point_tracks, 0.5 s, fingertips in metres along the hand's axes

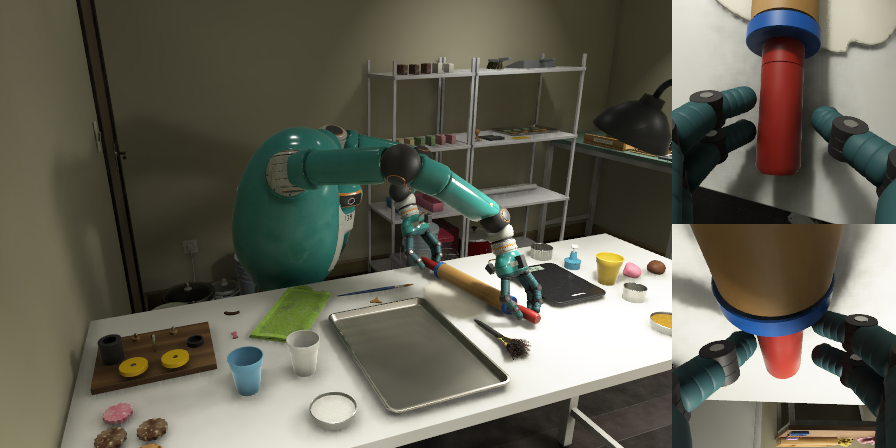R 464 211 1247, 28 95 -13, 85 -18 50, 34, tips 0 -26 145, 12 25 147, -12 25 146. L 276 114 1530, 32 92 -20, -85 19 -49, 34, tips 0 26 146, 12 -25 146, -12 -25 146. Base. Camera 652, -3 -94 -33
0: (508.5, 261.9, 1.262)
1: (516.9, 311.9, 1.233)
2: (531.5, 306.1, 1.260)
3 thumb: (0.000, -0.026, 0.145)
4 index: (0.012, 0.025, 0.147)
5 middle: (-0.012, 0.025, 0.146)
10: (412.7, 224.0, 1.554)
11: (420.0, 263.0, 1.517)
12: (433.7, 258.9, 1.543)
13 thumb: (0.000, 0.026, 0.146)
14 index: (0.012, -0.025, 0.146)
15 middle: (-0.012, -0.025, 0.146)
base: (0.000, 0.000, 0.000)

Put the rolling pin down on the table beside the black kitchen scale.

0: (508.6, 262.0, 1.262)
1: (520.6, 310.7, 1.240)
2: (528.0, 307.7, 1.254)
3 thumb: (0.000, -0.007, 0.140)
4 index: (0.012, 0.010, 0.143)
5 middle: (-0.012, 0.010, 0.142)
10: (412.8, 224.1, 1.554)
11: (423.4, 262.1, 1.523)
12: (430.6, 259.9, 1.537)
13 thumb: (0.000, 0.018, 0.145)
14 index: (0.012, -0.017, 0.146)
15 middle: (-0.012, -0.017, 0.146)
